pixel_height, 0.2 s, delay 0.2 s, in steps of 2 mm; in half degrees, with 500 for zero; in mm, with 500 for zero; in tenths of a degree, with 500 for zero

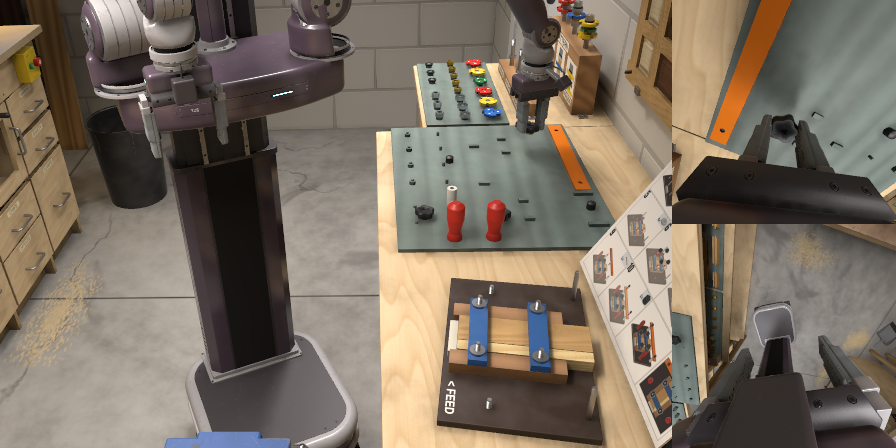R -250 468 982, 0 100 0, -92 0 -39, 94. L 421 699 1478, 1 100 1, -96 1 -26, 35. Base. Camera 1630, -2 54 84, 100 4 0

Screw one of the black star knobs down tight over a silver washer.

R188140581500500500500 L526133475499501501490
